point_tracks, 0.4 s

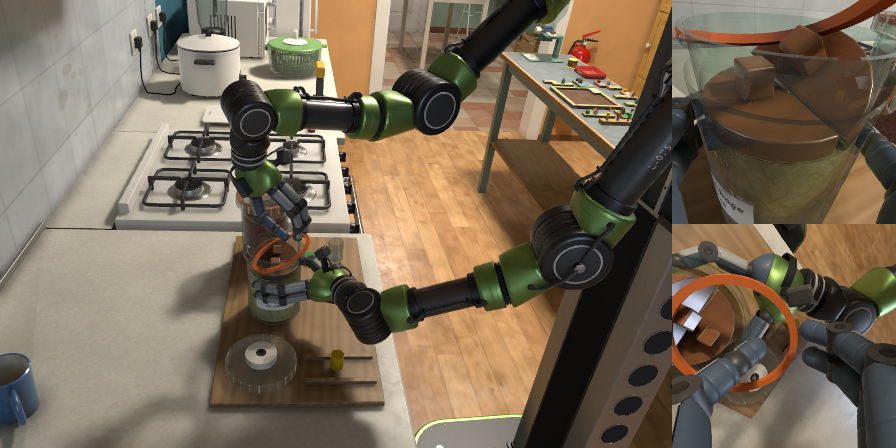R -81 13 1000, 48 81 33, 72 -15 -68, 26, tips 0 -22 146, 12 20 146, -12 21 147. L -119 99 1108, -91 -13 40, 41 -45 79, 99, tips 0 57 145, 12 -59 147, -12 -59 147. Base. Camera 774, 6 -85 -53
0: (254.2, 174.0, 0.961)
1: (281.4, 232.2, 1.015)
2: (298.2, 228.5, 0.984)
3: (0.000, -0.022, 0.146)
4: (0.012, 0.020, 0.146)
5: (-0.012, 0.021, 0.147)
10: (330.0, 282.9, 1.060)
11: (289.4, 257.7, 1.155)
12: (259.8, 289.1, 1.061)
13: (0.000, 0.057, 0.145)
14: (0.012, -0.059, 0.147)
15: (-0.012, -0.059, 0.147)
base: (0.000, 0.000, 0.000)

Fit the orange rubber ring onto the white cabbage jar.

0: (258.4, 178.1, 0.932)
1: (280.4, 234.9, 1.001)
2: (298.0, 237.0, 0.965)
3: (0.000, -0.024, 0.146)
4: (0.012, 0.023, 0.146)
5: (-0.012, 0.023, 0.147)
10: (330.1, 283.2, 1.059)
11: (287.8, 259.7, 1.148)
12: (261.9, 287.2, 1.066)
13: (0.000, 0.026, 0.145)
14: (0.012, -0.033, 0.147)
15: (-0.012, -0.034, 0.148)
